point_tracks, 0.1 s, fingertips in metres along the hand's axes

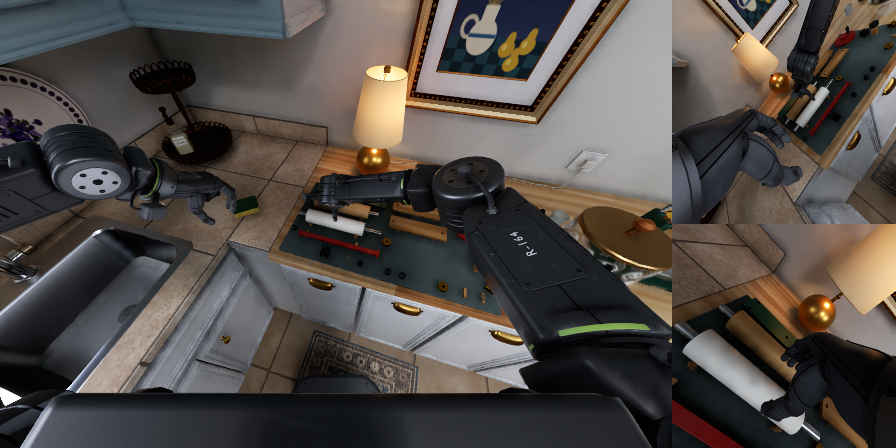R 9 -45 744, 0 62 78, 29 -75 59, 59, tips 12 3 104, 18 75 105, 4 75 106, -10 76 102, -23 77 91. L -236 -23 457, 0 62 79, -57 64 -51, 33, tips 13 -16 105, 20 -62 105, 5 -63 105, -8 -34 55, -18 -33 50. Base. Head 0 52. Camera 664, 0 -61 -79
0: (337.8, 181.8, 0.650)
1: (334.1, 218.1, 0.721)
2: (340.8, 201.1, 0.768)
3 thumb: (0.012, 0.003, 0.104)
4 index: (0.018, 0.075, 0.105)
5 middle: (0.004, 0.075, 0.106)
6 ring: (-0.010, 0.076, 0.102)
7 little: (-0.023, 0.077, 0.091)
10: (189.4, 163.3, 0.362)
11: (208.1, 220.3, 0.443)
12: (230.0, 204.0, 0.470)
13 thumb: (0.013, -0.016, 0.105)
14 index: (0.020, -0.062, 0.105)
15 middle: (0.005, -0.063, 0.105)
16 ring: (-0.008, -0.034, 0.055)
17 little: (-0.018, -0.033, 0.050)
base: (0.000, 0.000, 0.000)
head: (0.001, 0.907)

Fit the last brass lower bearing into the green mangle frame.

0: (337.4, 184.8, 0.663)
1: (333.4, 220.0, 0.735)
2: (340.3, 203.1, 0.781)
6 ring: (-0.011, 0.076, 0.102)
10: (189.5, 163.3, 0.363)
11: (208.3, 220.3, 0.443)
12: (230.1, 204.1, 0.470)
